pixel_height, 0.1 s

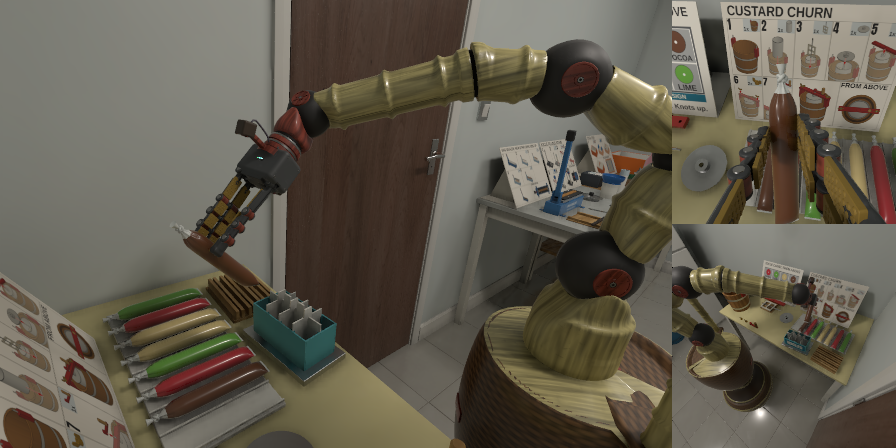R -177 259 548, -48 68 -56, -75 1 66, 29. Base. Camera 540, 3 37 93, 100 -7 0

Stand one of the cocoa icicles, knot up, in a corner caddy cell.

R225218304485498512471 B500500500
